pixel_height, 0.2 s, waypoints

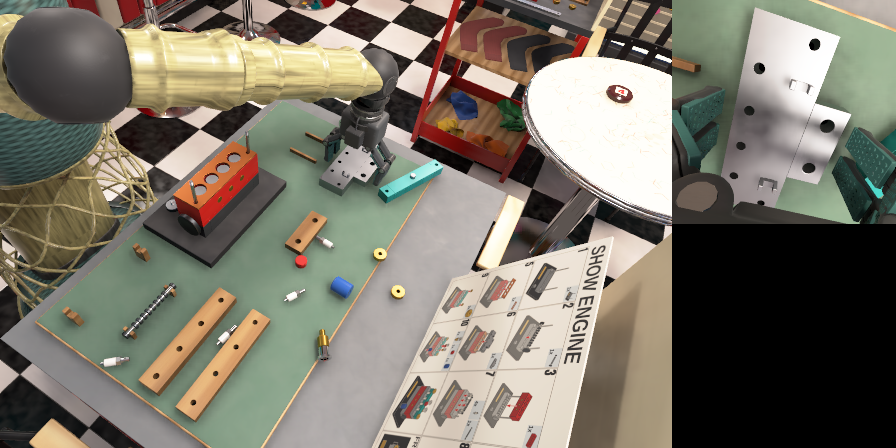R 112 698 682, 0 100 0, 86 1 -50, 108. Base. Camera 724, 8 80 60, 100 -10 0

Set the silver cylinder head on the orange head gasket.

R355164027500500500461 B500500500
